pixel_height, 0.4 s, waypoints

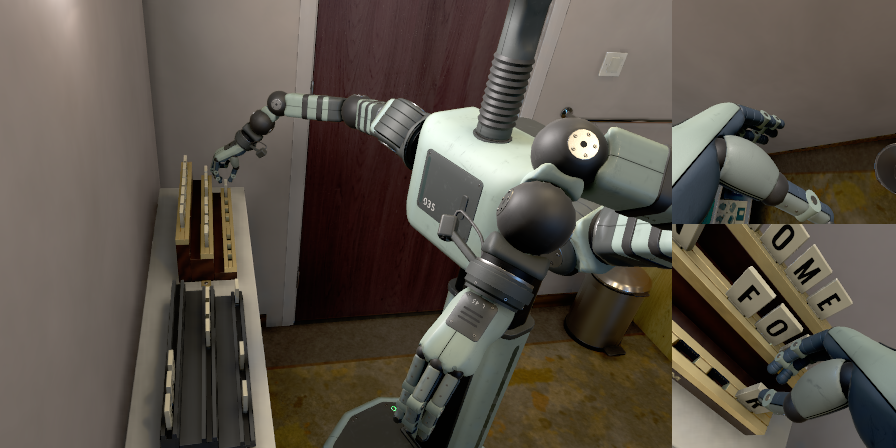R -248 759 1342, -4 100 0, -99 -4 -16, 15, tips 13 25 104, 20 53 106, 6 53 105, -8 34 55. L 142 428 358, 0 100 0, 67 0 74, 81, tips 13 10 103, 18 -89 104, 3 -89 105, -11 -90 102. Base. Camera 862, 5 55 83, 100 -10 0

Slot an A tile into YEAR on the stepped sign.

R228205104500500499504t500498500i500501499m500503500r500500499 L431388433 B500500500
